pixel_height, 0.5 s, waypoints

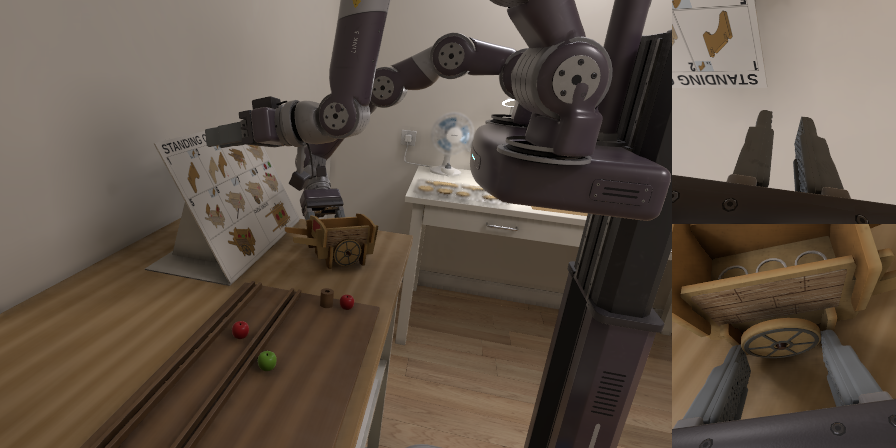R 13 400 1039, 28 65 -71, -93 0 -37, 64. L -184 134 768, -90 26 34, -40 -19 -90, 22. Base. Camera 432, 2 33 94, 100 -7 0

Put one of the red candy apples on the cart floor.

R328234031501501501511 L219137297500500500500 B500500500
